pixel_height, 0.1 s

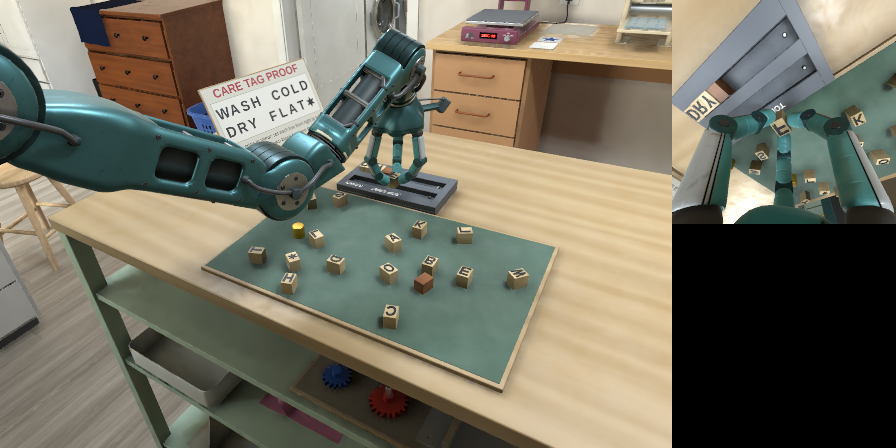R 86 425 798, -2 100 -1, -14 -1 -99, 21, tips 0 -21 152, 12 7 150, -19 11 152. Base. Camera 494, -3 55 83, 100 6 0

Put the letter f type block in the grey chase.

R399163068500491500485t500504499i499499500m505497498
